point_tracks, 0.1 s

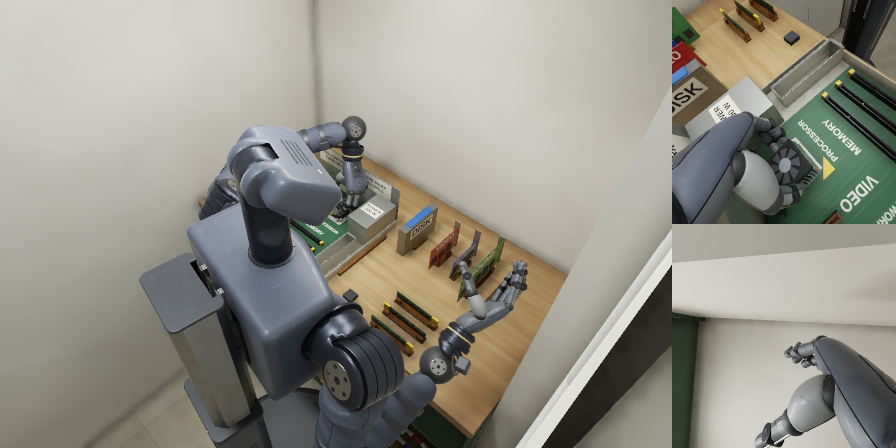R 308 85 947, 0 -100 1, 100 0 5, 96, tips 15 -12 123, 21 106 124, 4 106 125, -13 107 122, -28 104 102. L 10 -75 1454, -39 53 76, -46 -82 34, 48, tips 15 -16 124, 23 -81 125, 6 -76 125, -10 -43 56, -22 -42 51. Base. Camera 1088, -2 -69 -72
0: (491.5, 327.5, 0.946)
1: (462.5, 266.4, 0.944)
2: (520.5, 266.4, 0.950)
3: (0.015, -0.012, 0.123)
4: (0.021, 0.106, 0.124)
5: (0.004, 0.106, 0.125)
6: (-0.013, 0.107, 0.122)
7: (-0.028, 0.104, 0.102)
10: (354.9, 174.3, 1.364)
11: (333.2, 189.3, 1.466)
12: (343.6, 207.3, 1.443)
13: (0.015, -0.016, 0.124)
14: (0.023, -0.081, 0.125)
15: (0.006, -0.076, 0.125)
16: (-0.010, -0.043, 0.056)
17: (-0.022, -0.042, 0.051)
base: (0.000, 0.000, 0.000)

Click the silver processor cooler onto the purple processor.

0: (491.4, 327.5, 0.946)
1: (462.4, 266.4, 0.944)
2: (520.4, 266.4, 0.950)
10: (354.8, 174.4, 1.363)
11: (334.3, 191.4, 1.463)
12: (342.3, 205.4, 1.446)
13: (0.018, -0.052, 0.113)
14: (0.023, -0.062, 0.122)
15: (0.005, -0.058, 0.119)
16: (-0.011, -0.042, 0.056)
